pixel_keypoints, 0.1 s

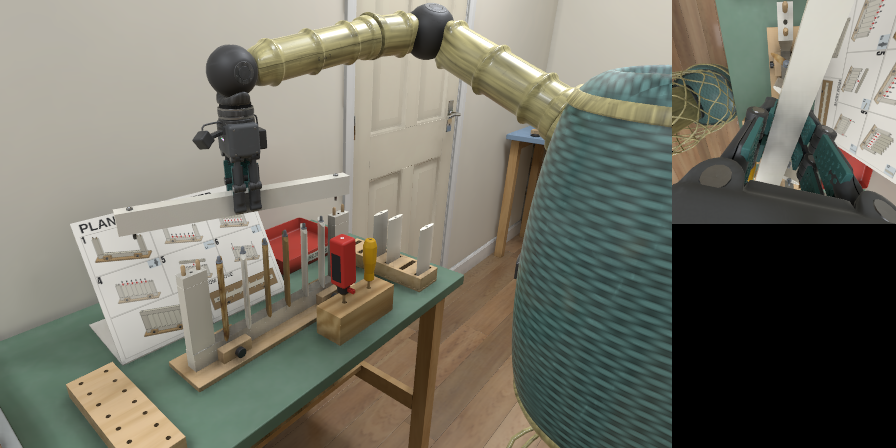R -175 -48 876, 1 92 39, -49 -34 81, 28. Base. Camera 623, 0 -92 -39

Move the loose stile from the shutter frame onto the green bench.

R386373466393470480391466456 B500500500
